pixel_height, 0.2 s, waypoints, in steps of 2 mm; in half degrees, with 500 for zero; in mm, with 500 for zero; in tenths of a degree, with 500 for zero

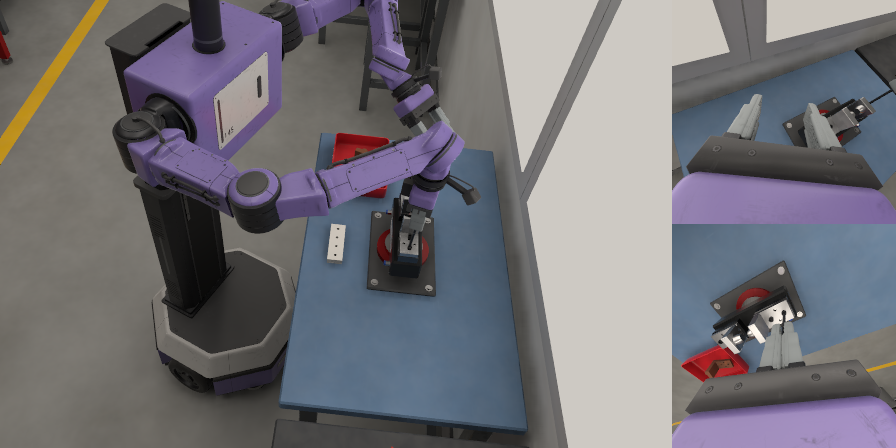R 231 910 783, 0 100 0, -34 0 -94, 4. L 302 895 1026, 62 58 -54, -66 0 -75, 60. Base. Camera 1980, 5 76 64, 100 -7 0

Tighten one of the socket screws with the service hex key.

R416221535501424499496 L438139543 B500500500
